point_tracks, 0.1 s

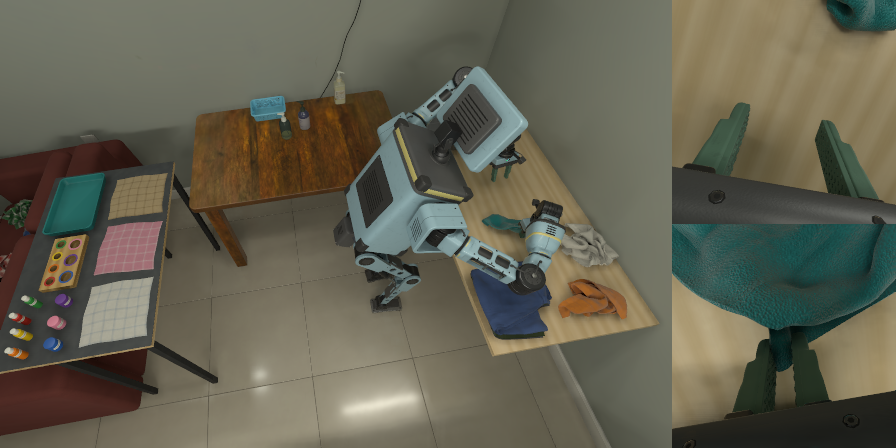R 819 46 1530, 3 46 89, 99 -14 4, 14. L 762 -217 1638, 12 74 66, -96 27 -13, 55. Base. Camera 2207, -4 -55 -83
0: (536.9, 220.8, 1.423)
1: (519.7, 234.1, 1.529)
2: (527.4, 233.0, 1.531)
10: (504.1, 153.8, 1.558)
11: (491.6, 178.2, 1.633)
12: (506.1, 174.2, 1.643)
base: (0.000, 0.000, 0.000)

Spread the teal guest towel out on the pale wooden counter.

0: (534.5, 222.8, 1.420)
1: (518.1, 235.5, 1.527)
2: (524.4, 234.6, 1.528)
10: (503.0, 153.3, 1.553)
11: (489.9, 177.5, 1.630)
12: (504.8, 173.6, 1.639)
